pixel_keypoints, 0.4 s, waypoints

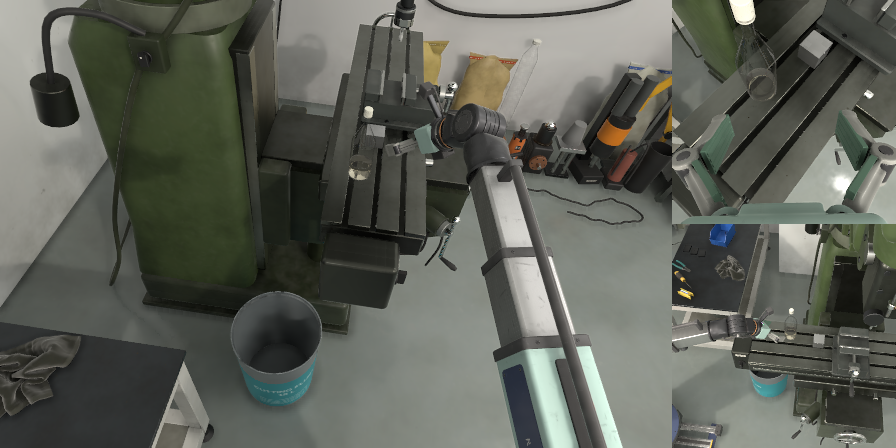R 160 -186 993, -42 -5 91, 83 -43 36, 96. Base. Camera 1778, 8 -65 -75

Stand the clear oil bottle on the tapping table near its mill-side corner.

R567385540517391534559372532
